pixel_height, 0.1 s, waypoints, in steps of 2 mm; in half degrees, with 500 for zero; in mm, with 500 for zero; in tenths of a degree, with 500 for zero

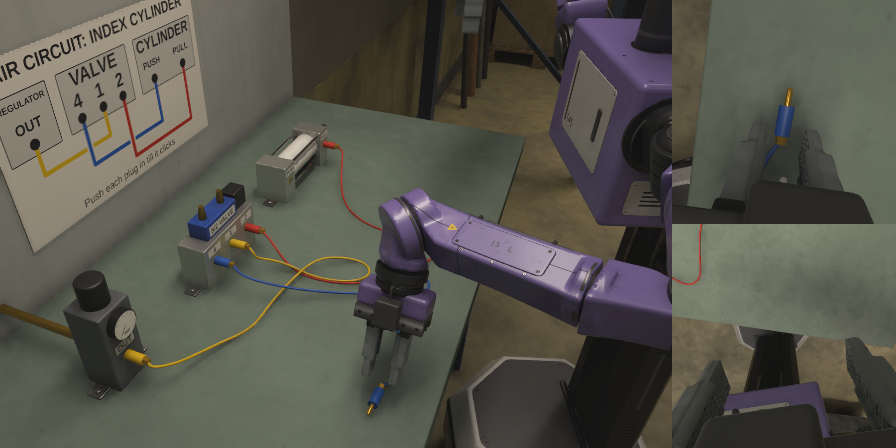R 237 300 1062, 0 100 0, 5 0 100, 94. L 64 620 524, -15 93 -34, -91 0 42, 28. Base. Camera 1529, 0 58 81, 100 0 0

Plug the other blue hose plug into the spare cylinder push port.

R465016615 L378386441500501500499 B500500500
